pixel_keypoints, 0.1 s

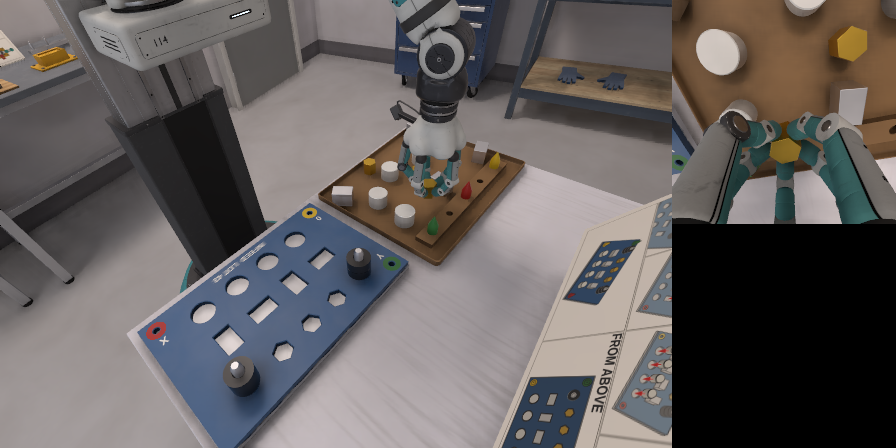R 182 -77 673, 9 70 71, 94 18 -29, 22, tips 0 -18 146, 18 -6 146, 12 15 145, -10 17 146, -19 -6 146. Camera 513, -8 -70 -71

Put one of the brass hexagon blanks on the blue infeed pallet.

R589351429574436437588440443t500523485i469510476m480474477r518472476l532510476
